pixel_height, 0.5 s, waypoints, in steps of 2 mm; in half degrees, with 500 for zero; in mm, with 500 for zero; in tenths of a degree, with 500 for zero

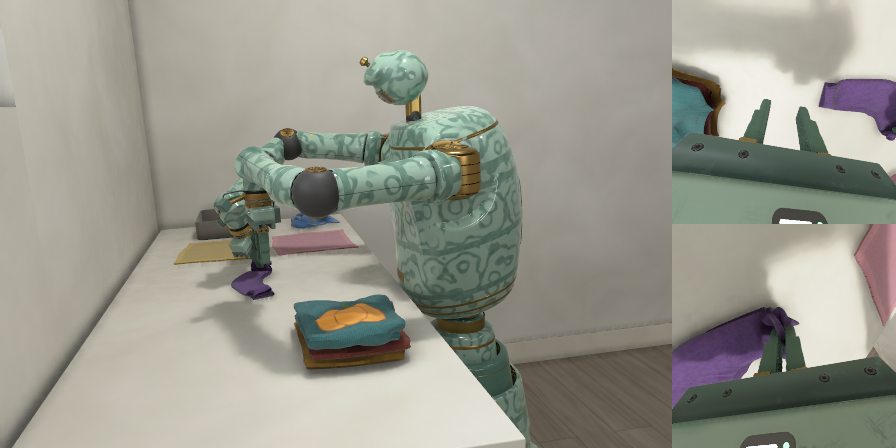R -242 443 1575, 24 86 45, 40 -51 76, 6. L -190 349 1285, 0 100 -1, -31 0 95, 35. Base. Camera 1282, -1 22 98, 100 6 0

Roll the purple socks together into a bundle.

R256263418528500487501 L263255466 B500500500
